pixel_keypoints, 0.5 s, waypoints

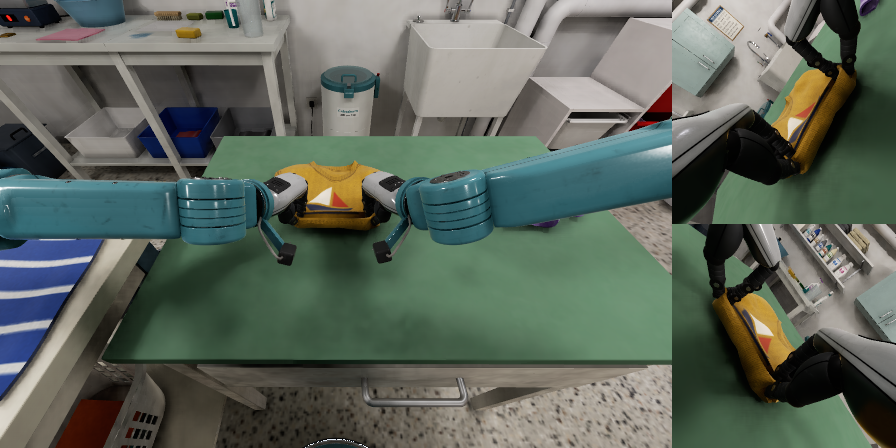R 74 -19 498, 0 41 91, -42 -83 37, 0, tips 19 36 126, 23 52 126, 7 47 126. L -78 -17 499, 0 41 91, -42 83 -37, 0, tips 16 -37 125, 21 -53 126, 4 -51 125. Base. Head 0 49. Camera 1216, 0 -66 -75

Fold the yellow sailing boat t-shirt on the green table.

R547432503539493498534481499t500533485i496480491m497490494 L448433501457494497462481498t503470486i498521489m501508496 B500500500 E501500
